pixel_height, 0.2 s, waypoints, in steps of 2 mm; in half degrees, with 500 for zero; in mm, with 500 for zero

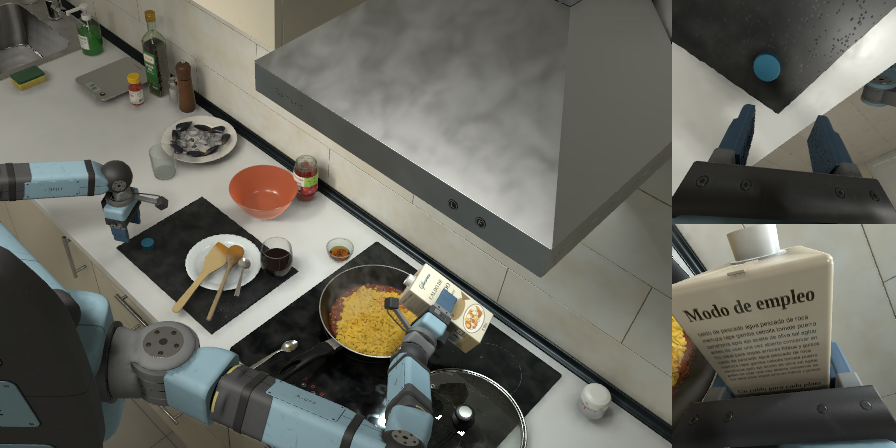R 297 1266 1029, 47 0 88, 34 -92 -18, 61. L -462 1338 1306, 0 100 0, -22 0 -98, 58. Camera 2329, 4 70 71, 100 -5 0

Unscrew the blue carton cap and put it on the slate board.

R439304532495500491490 L107223511499501500500
